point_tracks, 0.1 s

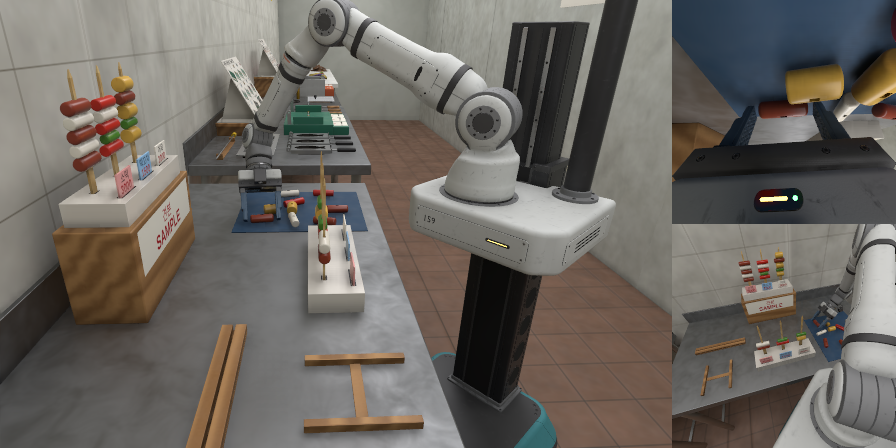R -191 -21 1140, 10 96 -28, 98 -5 18, 73. Base. Camera 451, 1 -92 -39
0: (258.6, 171.9, 1.173)
1: (242.8, 215.6, 1.132)
2: (279.2, 213.9, 1.148)
base: (0.000, 0.000, 0.000)

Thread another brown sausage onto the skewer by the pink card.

0: (258.6, 172.0, 1.173)
1: (246.5, 215.5, 1.134)
2: (275.5, 214.1, 1.147)
